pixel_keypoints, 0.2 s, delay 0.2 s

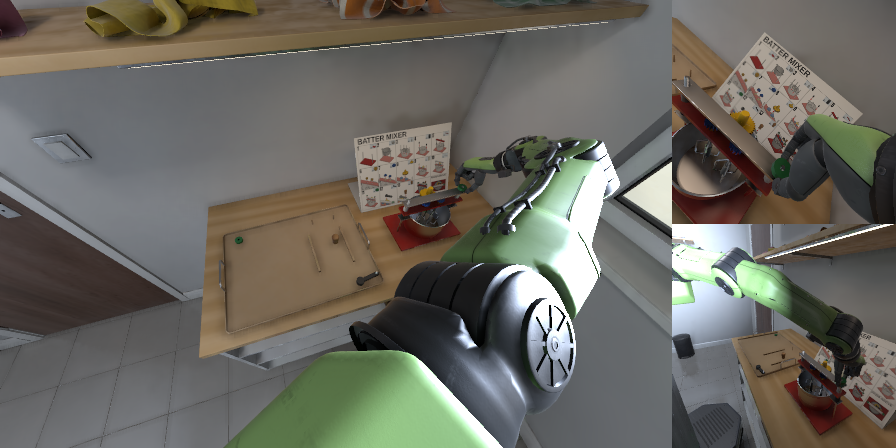R 445 -131 784, -1 61 79, -49 -70 52, 16, tips 13 25 124, 15 68 125, 7 45 70, -10 42 61. Base. Head -41 53. Camera 739, 0 -61 -80

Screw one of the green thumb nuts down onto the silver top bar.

R643400499628445503622439496t485505500i515496500m500500500r500500500 B500500500 E500500
